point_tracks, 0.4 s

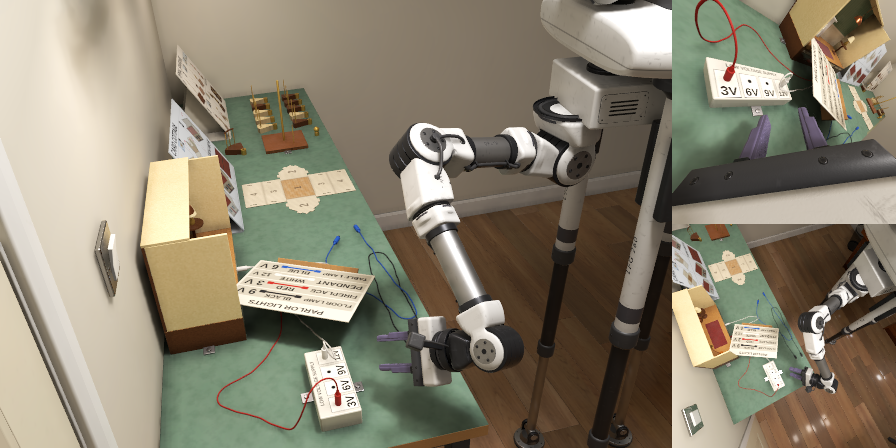R 90 230 1078, -70 18 69, -7 -98 18, 40. Base. Camera 1680, -7 -85 -52
0: (440.3, 349.5, 0.995)
1: (386.8, 368.7, 1.073)
2: (383.9, 334.7, 1.083)
base: (0.000, 0.000, 0.000)

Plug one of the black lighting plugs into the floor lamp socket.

0: (416.6, 348.8, 1.049)
1: (370.8, 343.1, 1.147)
2: (369.7, 313.6, 1.133)
